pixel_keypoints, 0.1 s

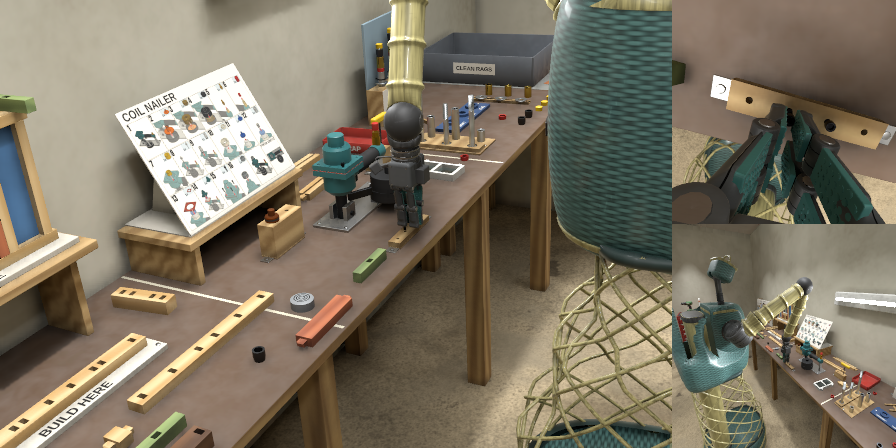R 170 -14 1882, 10 91 41, 50 -40 77, 8. Base. Camera 845, -9 -90 -42

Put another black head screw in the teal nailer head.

R567389490568466492572461488
